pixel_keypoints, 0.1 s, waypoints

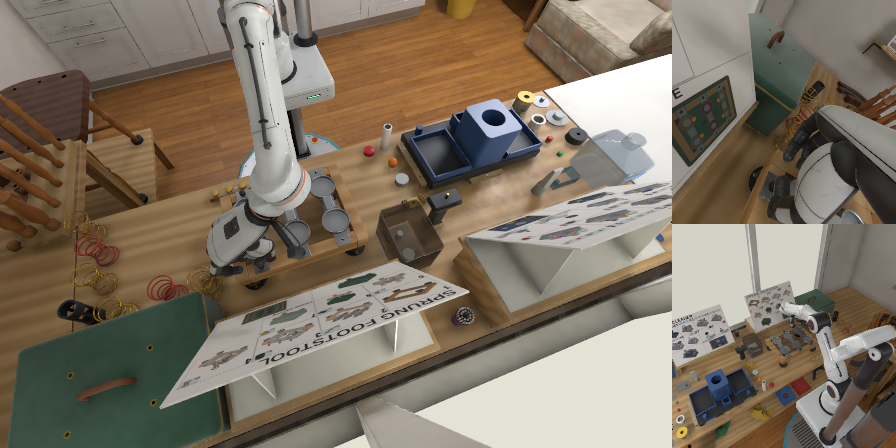R -204 103 731, 4 46 89, -94 31 -12, 12, tips 23 43 153, 25 91 156, 9 62 105, -14 57 93, -30 55 85. Base. Camera 798, -2 -46 -89

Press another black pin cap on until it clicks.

R396534486422558490404566488t505496506i500500500m500500500r500500500l500500500
